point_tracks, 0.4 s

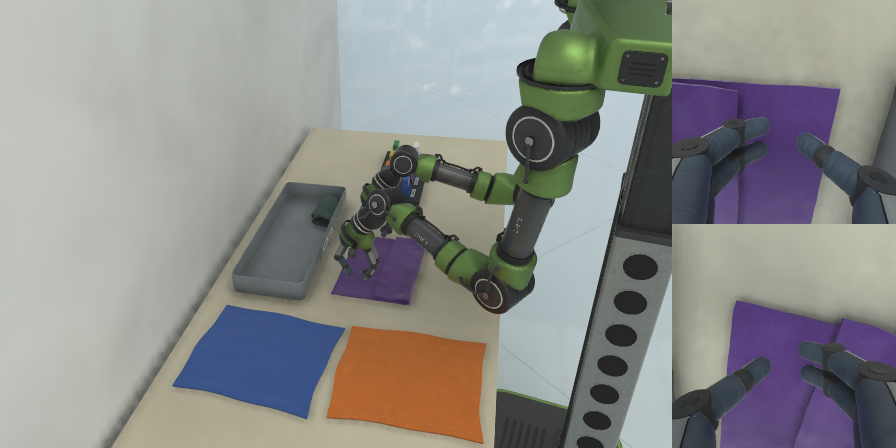R 114 18 1816, 1 83 56, 100 -2 2, 24, tips 0 -20 144, 12 21 146, -12 21 146. L 54 125 1660, 1 83 56, -96 -15 24, 23, tips 0 19 144, 12 -21 145, -12 -21 146. Base. Camera 1080, -4 -83 -55
0: (376.1, 193.5, 1.750)
1: (367.2, 229.5, 1.816)
2: (382.4, 229.2, 1.817)
3: (0.000, -0.020, 0.144)
4: (0.012, 0.021, 0.146)
5: (-0.012, 0.021, 0.146)
10: (356.2, 233.1, 1.592)
11: (347.7, 269.2, 1.665)
12: (363.7, 272.0, 1.654)
13: (0.000, 0.019, 0.144)
14: (0.012, -0.021, 0.145)
15: (-0.012, -0.021, 0.146)
base: (0.000, 0.000, 0.000)

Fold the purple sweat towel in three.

0: (363.0, 193.3, 1.765)
1: (357.1, 229.1, 1.833)
2: (373.0, 228.2, 1.831)
3: (0.000, -0.022, 0.145)
4: (0.012, 0.021, 0.147)
5: (-0.012, 0.021, 0.147)
10: (341.4, 234.4, 1.600)
11: (337.0, 271.0, 1.672)
12: (352.3, 272.9, 1.660)
13: (0.000, 0.020, 0.145)
14: (0.012, -0.020, 0.146)
15: (-0.012, -0.020, 0.146)
